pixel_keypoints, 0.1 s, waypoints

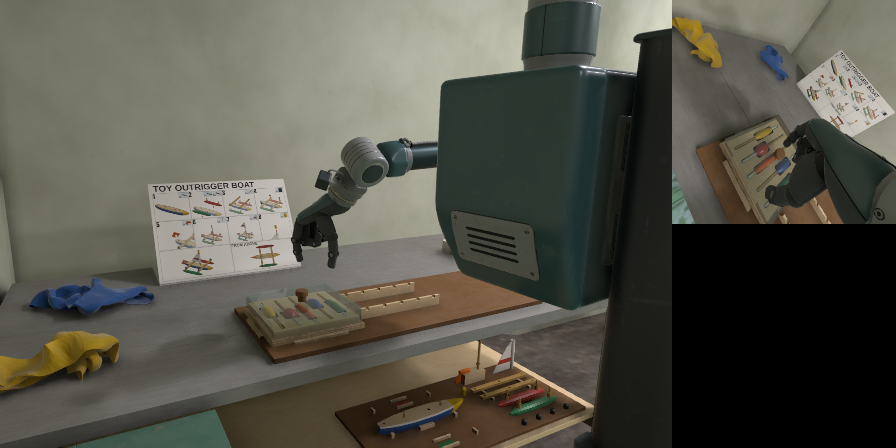R -42 69 934, 0 98 19, -82 -11 56, 43, tips 15 7 124, 15 86 126, 7 43 74, -10 40 66, -21 39 60. Base. Camera 422, 1 -98 -20

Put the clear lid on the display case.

done
